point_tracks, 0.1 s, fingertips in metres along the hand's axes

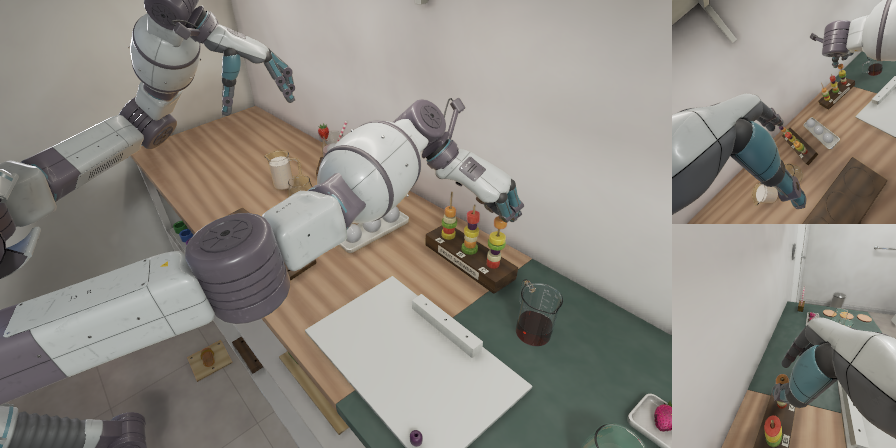R 339 -30 917, 49 51 71, 54 46 -71, 20, tips 22 30 153, 23 86 155, 8 54 93. L -174 -274 990, 11 79 60, -94 28 -19, 119, tips 21 14 152, 30 -130 154, 6 -130 154. Base. Camera 756, -11 -79 -60
0: (484.3, 173.9, 0.832)
1: (491.3, 204.1, 0.931)
2: (506.8, 212.5, 0.903)
3 thumb: (0.022, 0.030, 0.153)
4 index: (0.023, 0.086, 0.155)
5 middle: (0.008, 0.054, 0.093)
10: (244.8, 44.4, 0.918)
11: (226.3, 107.0, 0.977)
12: (287.1, 93.2, 1.004)
13 thumb: (0.021, 0.014, 0.152)
14 index: (0.030, -0.130, 0.154)
15 middle: (0.006, -0.130, 0.154)
base: (0.000, 0.000, 0.000)

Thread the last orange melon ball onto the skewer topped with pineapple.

0: (485.3, 177.2, 0.835)
1: (494.1, 208.1, 0.930)
2: (505.5, 214.3, 0.909)
3 thumb: (0.021, 0.039, 0.153)
4 index: (0.023, 0.077, 0.155)
